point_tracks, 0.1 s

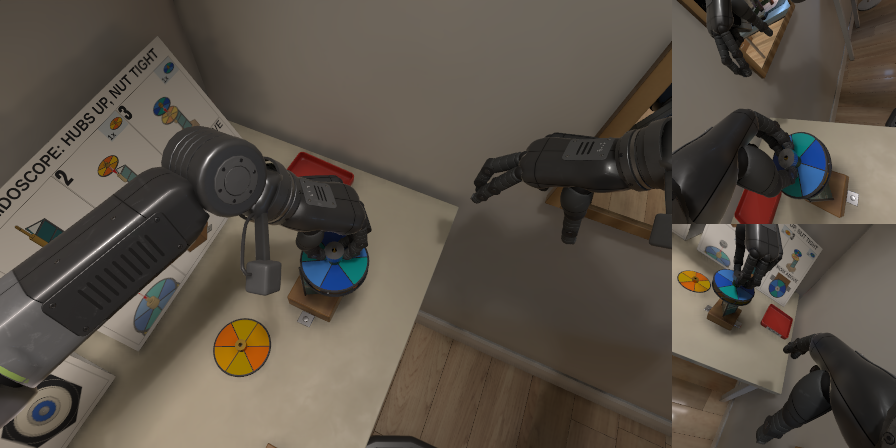R 238 -14 517, 1 49 87, -83 -49 28, 96, tips 15 -12 123, 23 106 124, 6 106 125, -10 41 66, -22 39 60. L -3 34 538, 0 49 87, -96 25 -14, 18, tips 14 -30 124, 24 -63 125, 7 -63 125, -10 -40 60, -21 -40 54. Base. Camera 691, -1 -49 -87
0: (569.7, 151.2, 0.412)
1: (567.8, 234.8, 0.501)
2: (480.3, 190.8, 0.533)
3: (0.015, -0.012, 0.123)
4: (0.023, 0.106, 0.124)
5: (0.006, 0.106, 0.125)
6: (-0.010, 0.041, 0.066)
7: (-0.022, 0.039, 0.060)
10: (332.0, 200.0, 0.434)
11: (318.5, 252.8, 0.536)
12: (346.0, 245.3, 0.541)
13: (0.014, -0.030, 0.124)
14: (0.024, -0.063, 0.125)
15: (0.007, -0.063, 0.125)
16: (-0.010, -0.040, 0.060)
17: (-0.021, -0.040, 0.054)
base: (0.000, 0.000, 0.000)

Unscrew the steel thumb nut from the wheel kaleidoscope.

0: (569.5, 151.3, 0.412)
1: (567.7, 234.9, 0.501)
2: (480.2, 190.8, 0.533)
5: (0.005, 0.106, 0.125)
6: (-0.010, 0.040, 0.067)
7: (-0.021, 0.039, 0.060)
10: (331.7, 200.6, 0.432)
11: (326.0, 254.3, 0.534)
12: (339.9, 244.5, 0.541)
13: (0.017, -0.043, 0.120)
14: (0.023, -0.057, 0.123)
15: (0.006, -0.058, 0.123)
16: (-0.010, -0.040, 0.058)
17: (-0.021, -0.040, 0.053)
